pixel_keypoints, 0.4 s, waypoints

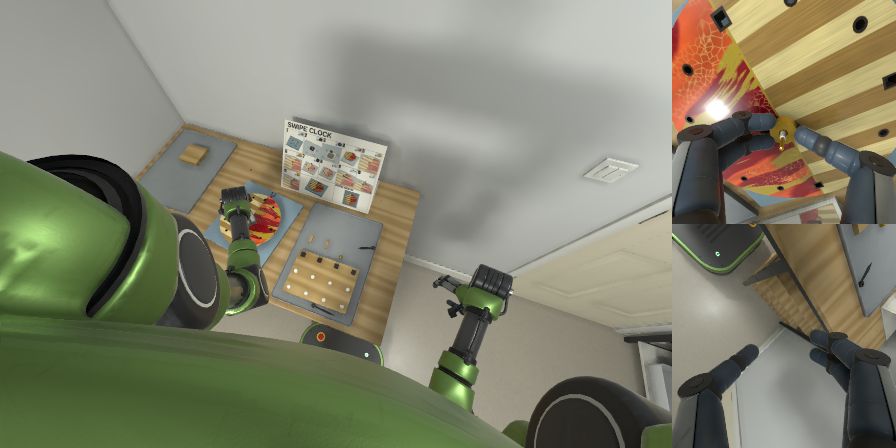R 358 228 839, -25 11 96, -52 -85 -4, 56, tips 0 -37 145, 12 36 147, -12 36 147. L -354 -25 1056, 3 50 87, -48 -75 45, 18, tips 0 19 129, 12 -16 131, -12 -16 131. Base. Camera 1828, 0 -46 -89

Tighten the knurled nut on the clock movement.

R635611500614618500600585500t500500500i500500500 L403466498409487497419493502t500505500i500496500m500496500 B500500500
